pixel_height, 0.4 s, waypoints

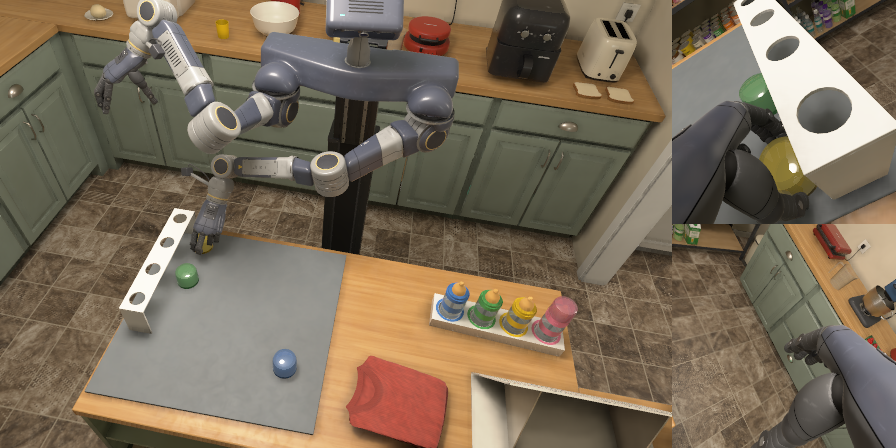R -477 708 1041, 0 100 0, -91 0 -42, 96, tips 15 -12 123, 21 106 124, 4 106 125, -13 107 122, -28 104 102. L -322 1076 913, -20 98 4, 17 0 99, 54, tips 15 -12 124, 24 -81 125, 6 -81 125, -10 -40 66, -22 -39 60. Base. Camera 1113, 5 73 68, 100 -7 0

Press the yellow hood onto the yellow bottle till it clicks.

R129103406 L201239037500500500483t500487499i500506500m500507499r500500498l500500498 B500500500
